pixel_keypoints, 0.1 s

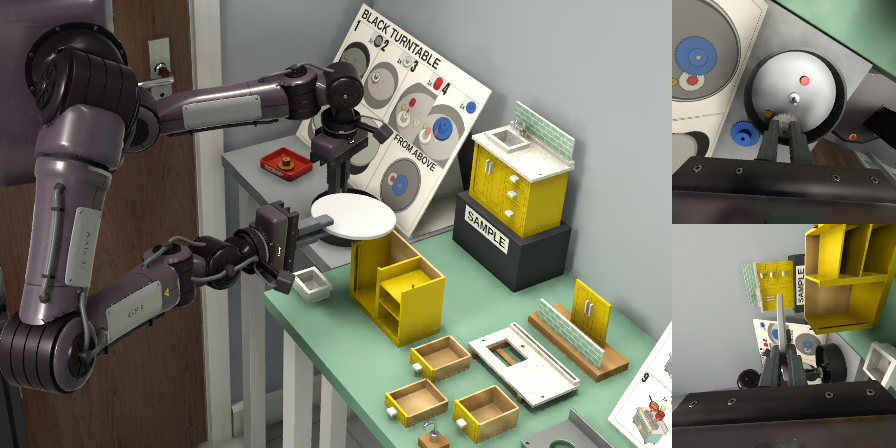R -19 3 1735, 75 -25 61, -12 86 50, 7. L 3 -63 2024, -4 83 56, -60 43 -67, 13. Base. Camera 1154, 3 -83 -56

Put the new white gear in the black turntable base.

R426532500488493501486510499 L503365502497454504504447500 B500500500
